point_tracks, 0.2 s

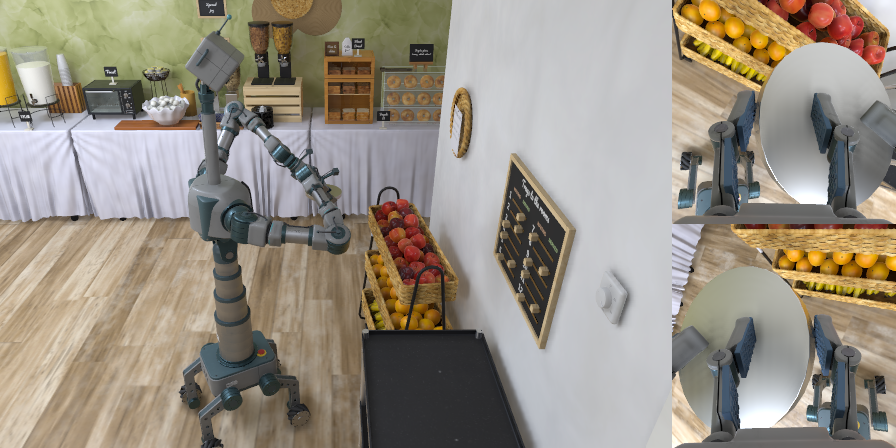R -22 -125 2282, 45 33 83, 41 75 -52, 50. L -80 -179 2378, 72 58 38, 44 5 -90, 48. Base. Camera 1384, 0 -87 -50
0: (316.6, 183.0, 2.182)
1: (326.6, 188.2, 2.300)
2: (333.1, 199.8, 2.264)
10: (297.3, 166.6, 2.332)
11: (320.4, 183.1, 2.347)
12: (314.2, 183.4, 2.408)
base: (0.000, 0.000, 0.000)

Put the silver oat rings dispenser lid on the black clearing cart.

0: (315.8, 182.6, 2.186)
1: (325.7, 188.4, 2.303)
2: (331.9, 198.7, 2.271)
10: (297.7, 167.0, 2.327)
11: (320.5, 183.7, 2.344)
12: (314.9, 183.8, 2.401)
base: (-0.002, -0.043, -0.030)
